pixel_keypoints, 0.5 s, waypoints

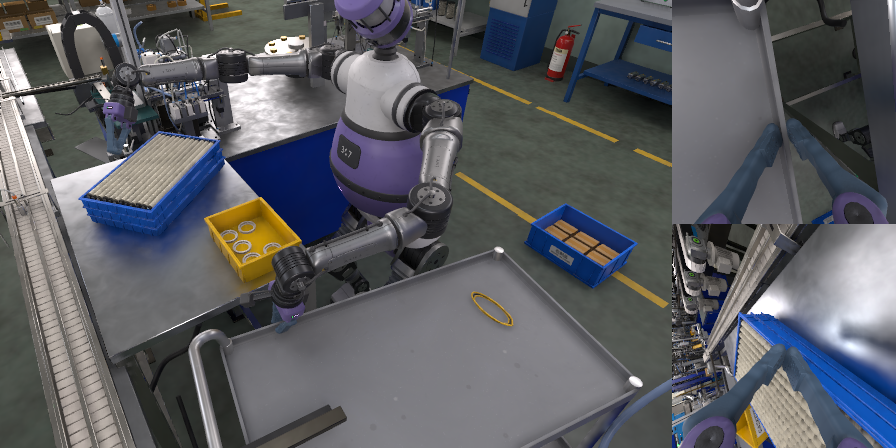R -622 -210 1267, -11 99 -10, 19 12 98, 0. L -126 224 1022, -21 65 73, -47 -72 51, 7. Camera 1699, 0 -77 -64

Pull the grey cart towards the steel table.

R287325500278385500283388500 L460609490449647488453658492
